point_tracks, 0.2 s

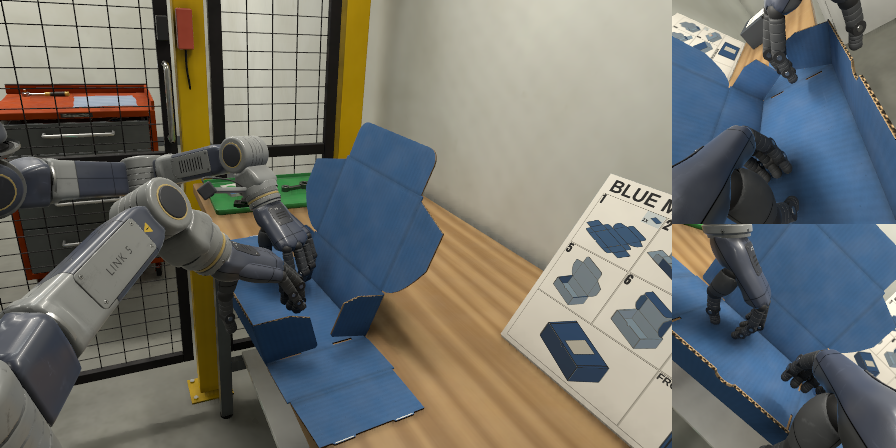R -112 128 716, 7 88 48, 81 -33 49, 76, tips 15 1 124, 21 92 125, 4 92 125, -13 93 122, -28 94 108. L -101 101 883, -4 92 40, -74 -30 61, 27, tips 13 -27 123, 21 -68 125, 4 -70 125, -13 -72 122, -27 -74 109. Base. Camera 1321, 6 -91 -40
0: (246.5, 240.0, 0.659)
1: (229.0, 324.3, 0.693)
2: (287.2, 297.2, 0.740)
3: (0.015, 0.001, 0.124)
4: (0.021, 0.092, 0.125)
5: (0.004, 0.092, 0.125)
6: (-0.013, 0.093, 0.122)
7: (-0.028, 0.094, 0.108)
10: (279.0, 218.1, 0.835)
11: (270.8, 274.3, 0.897)
12: (288.1, 283.9, 0.868)
13: (0.013, -0.027, 0.123)
14: (0.021, -0.068, 0.125)
15: (0.004, -0.070, 0.125)
16: (-0.013, -0.072, 0.122)
17: (-0.027, -0.074, 0.109)
base: (0.000, 0.000, 0.000)

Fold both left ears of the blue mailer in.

0: (255.9, 255.4, 0.675)
1: (235.9, 337.2, 0.707)
2: (292.4, 311.3, 0.755)
4: (0.021, 0.093, 0.125)
7: (-0.028, 0.093, 0.107)
10: (279.0, 225.3, 0.840)
11: (269.1, 279.7, 0.905)
12: (288.0, 290.7, 0.874)
13: (0.015, -0.024, 0.124)
14: (0.021, -0.071, 0.125)
16: (-0.013, -0.071, 0.122)
17: (-0.027, -0.073, 0.109)
